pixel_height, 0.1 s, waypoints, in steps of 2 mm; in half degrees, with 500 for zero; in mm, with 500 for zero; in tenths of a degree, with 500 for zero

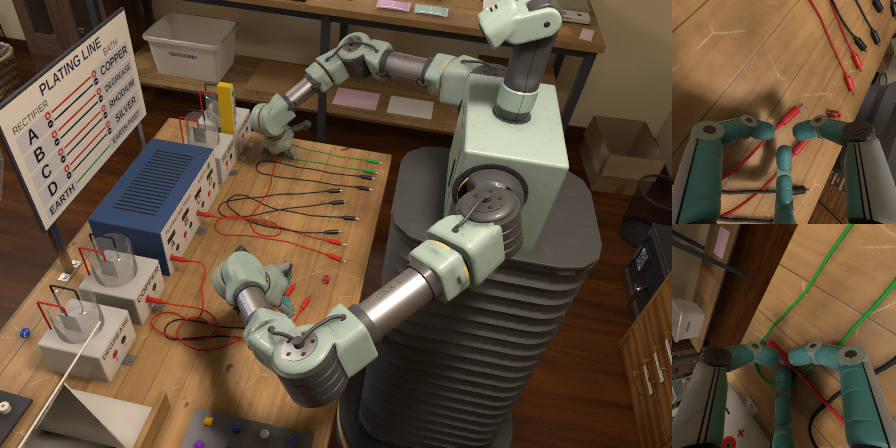R -105 982 1342, 11 81 58, -15 59 -79, 13, tips 0 -14 133, 13 7 133, -13 6 133. L -67 959 772, 29 81 51, 39 -59 71, 23, tips 0 19 132, 17 -10 133, -17 -10 132. Base. Camera 1829, 4 69 72, 100 -6 0

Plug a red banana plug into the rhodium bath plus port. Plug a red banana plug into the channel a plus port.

R283149422500500500491t500504500i495498500m505498500 L281292435500501500500t500500501i501500500m500500500 B500500500
